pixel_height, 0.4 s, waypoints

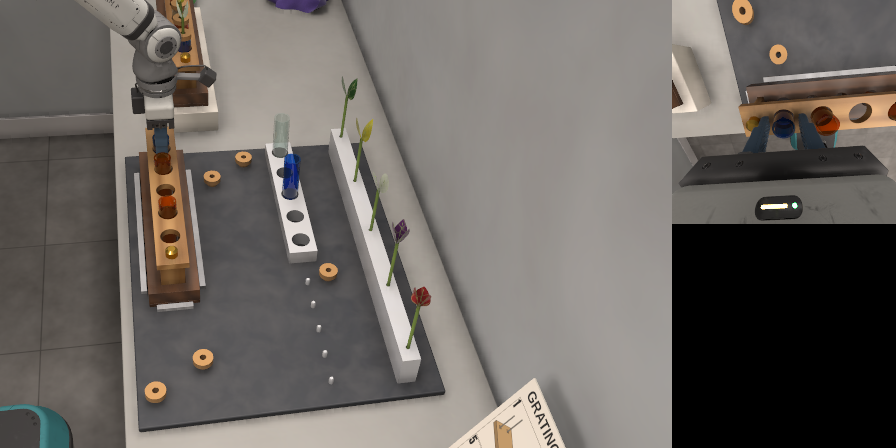R -223 1029 1217, 0 100 0, 20 0 -98, 41. Base. Camera 1154, 7 70 71, 100 -9 0

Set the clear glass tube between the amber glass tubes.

R171124159
